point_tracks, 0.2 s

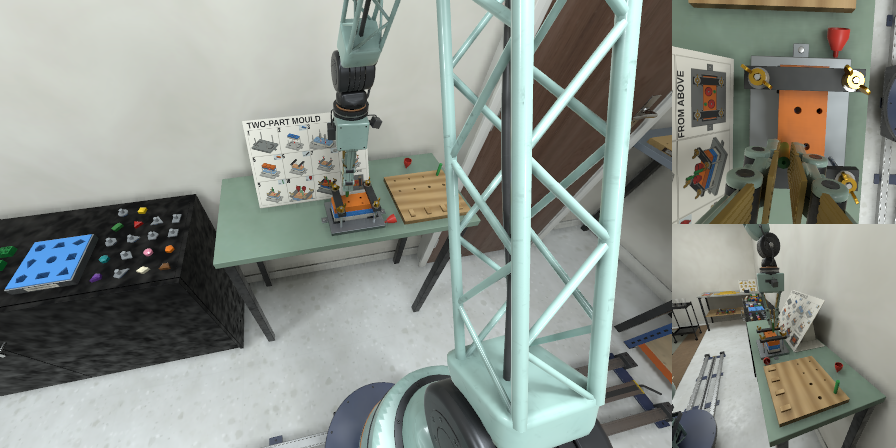R 37 -133 875, 0 64 77, 9 76 -64, 11. Camera 726, 0 -65 -76
0: (347.9, 150.5, 0.783)
1: (346.0, 178.8, 0.885)
2: (347.1, 185.1, 0.865)

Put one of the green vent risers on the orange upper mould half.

0: (347.9, 153.0, 0.790)
1: (346.1, 181.9, 0.888)
2: (346.8, 186.0, 0.875)
